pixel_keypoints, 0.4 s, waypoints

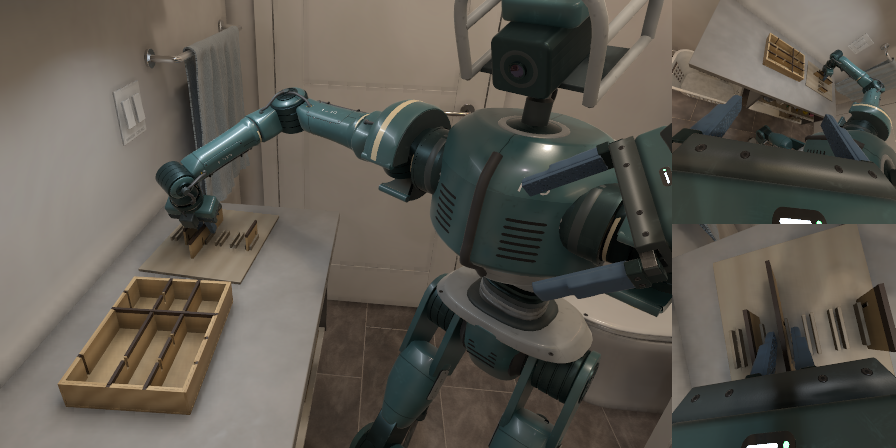R -317 8 1175, 7 47 88, 98 10 -14, 21. L 195 8 450, -74 30 61, 15 -80 58, 110. Base. Camera 1502, 3 -87 -50

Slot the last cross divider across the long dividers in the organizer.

R354466500367503499374503501 B500500500
